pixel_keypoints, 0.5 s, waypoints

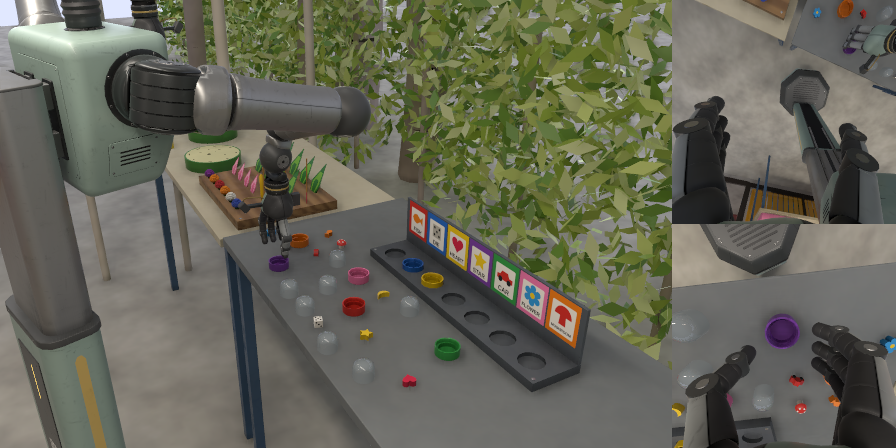R -144 49 1568, -1 89 46, -42 -42 80, 65, tips 0 -43 145, 23 40 147, 0 40 146, -23 40 147. L -440 -348 1505, 2 91 42, 69 29 -67, 126, tips 0 76 145, 23 -74 147, 0 -74 147, -23 -74 147. Base. Camera 780, -2 -90 -43

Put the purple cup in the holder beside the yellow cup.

R441480507447553509437533504t500500500i500500500m500500500r500500500 L312209500 B500500500
